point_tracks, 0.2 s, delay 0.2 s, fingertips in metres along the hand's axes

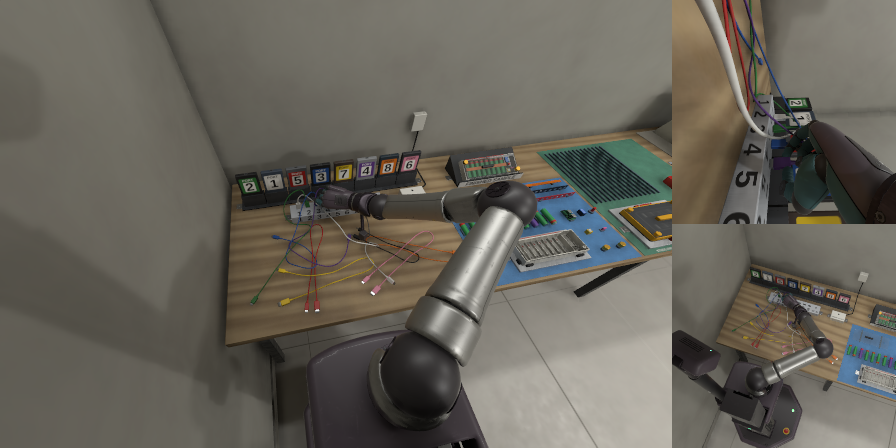R -38 -90 969, -33 -23 91, -94 -5 -35, 1, tips 10 36 105, 18 58 109, 7 46 63, -10 44 55, -22 42 51. Base. Camera 763, 0 -61 -79
0: (335.4, 203.4, 0.859)
1: (327.1, 198.1, 0.972)
2: (321.5, 197.7, 0.965)
3 thumb: (0.010, 0.036, 0.105)
4 index: (0.018, 0.058, 0.109)
5 middle: (0.007, 0.046, 0.063)
6 ring: (-0.010, 0.044, 0.055)
7 little: (-0.022, 0.042, 0.051)
base: (0.000, 0.000, 0.000)

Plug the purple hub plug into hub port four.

0: (335.4, 204.0, 0.862)
1: (327.6, 200.1, 0.977)
2: (322.4, 199.6, 0.970)
3 thumb: (0.020, 0.057, 0.092)
4 index: (0.023, 0.035, 0.092)
6 ring: (-0.010, 0.043, 0.056)
7 little: (-0.022, 0.041, 0.051)
